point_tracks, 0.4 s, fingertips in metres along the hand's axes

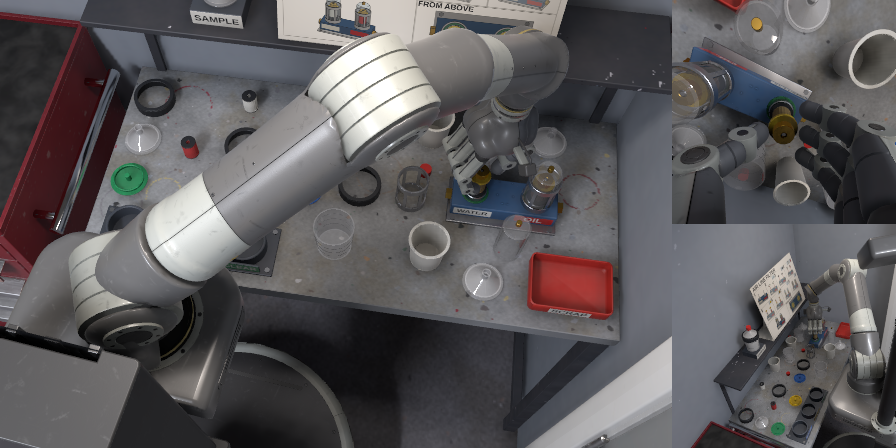R 252 -96 1243, -5 45 89, -97 21 -16, 34, tips 0 -30 175, 30 25 177, 0 27 178, -30 25 177. Base. Camera 1199, -1 -44 -90
0: (499.8, 127.1, 1.136)
1: (496.9, 164.1, 1.247)
2: (467.6, 170.2, 1.238)
3 thumb: (0.000, -0.030, 0.175)
4 index: (0.030, 0.025, 0.177)
5 middle: (0.000, 0.027, 0.178)
6 ring: (-0.030, 0.025, 0.177)
base: (0.000, 0.000, 0.000)

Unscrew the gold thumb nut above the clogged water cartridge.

0: (500.0, 128.2, 1.134)
1: (497.5, 168.0, 1.243)
2: (467.0, 166.3, 1.241)
3 thumb: (0.000, -0.029, 0.175)
4 index: (0.030, 0.027, 0.178)
6 ring: (-0.030, 0.027, 0.178)
